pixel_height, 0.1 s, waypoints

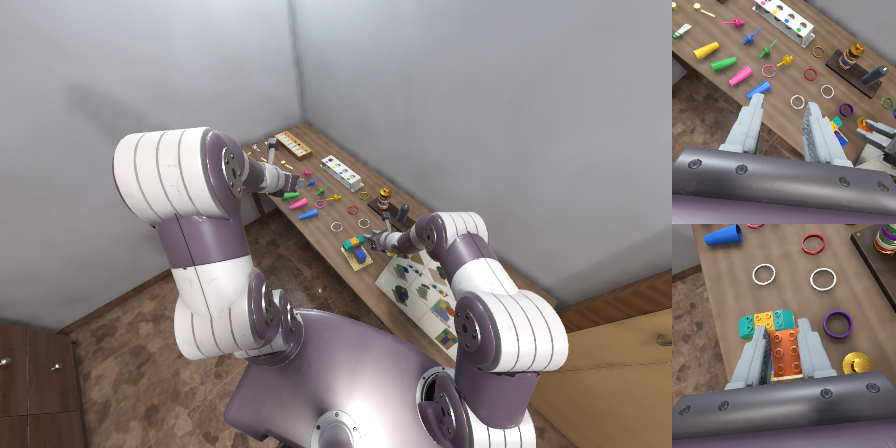R 138 742 491, -33 70 63, 88 0 47, 31. L -133 488 527, 24 70 67, 94 1 -34, 43. Base. Camera 907, 0 80 60, 100 0 0

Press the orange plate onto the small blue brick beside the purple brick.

R367245139500500500490 L293181419500500501500 B500500500
